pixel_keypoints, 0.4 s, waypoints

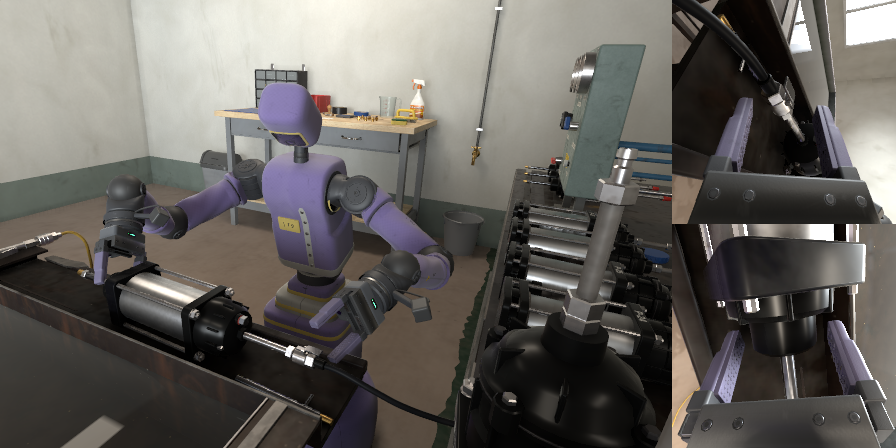R -384 101 710, 11 93 -35, -35 -29 -89, 68. L -11 159 560, -66 47 -58, -42 -88 -24, 49. Camera 408, 4 -94 -35

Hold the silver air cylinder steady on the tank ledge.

R289502493304602493262590492 L542595500
